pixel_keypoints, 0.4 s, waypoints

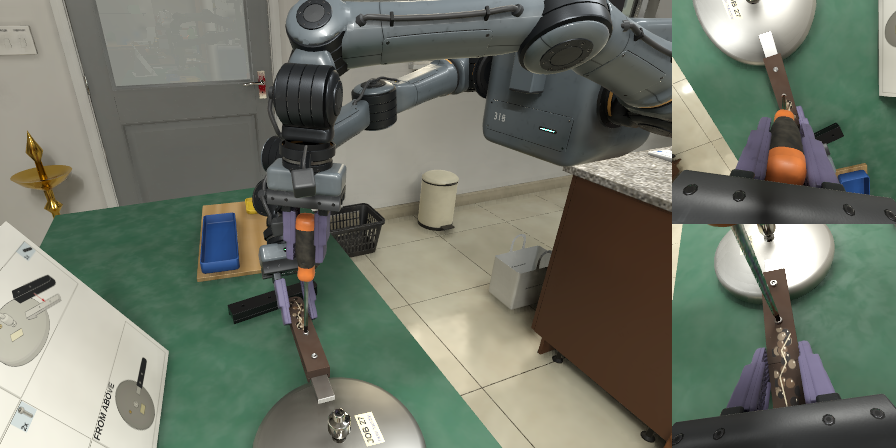R -61 151 683, 22 94 -28, -95 14 -27, 33. L -41 35 576, -4 90 44, -98 -11 14, 30. Base. Camera 499, 0 -89 -45

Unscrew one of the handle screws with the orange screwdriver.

R451531499470633492458636505 L472416502464541485475535518 B500500500
